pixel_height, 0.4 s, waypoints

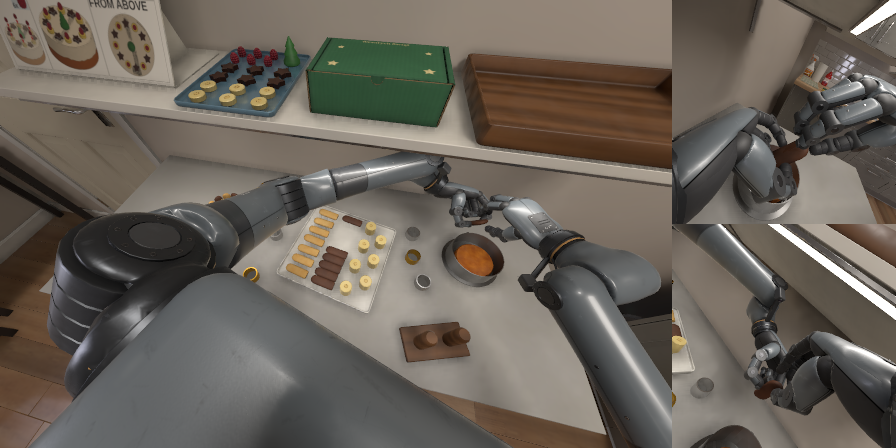R 362 437 304, -2 86 51, -24 -50 83, 23, tips 17 28 124, 25 67 125, 6 68 124, -13 40 66. L 363 485 324, 29 49 -82, -93 -5 -35, 12, tips 17 -26 108, 26 -65 109, 6 -44 70, -13 -41 63. Base. Head 30 56. Camera 659, 0 83 56, 100 0 0

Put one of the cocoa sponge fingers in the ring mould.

R482221205500500500495t500502500i500498500m500497500r500500500 L474224173500500500498t500500499i500501500m500500501r500500501 B500500500
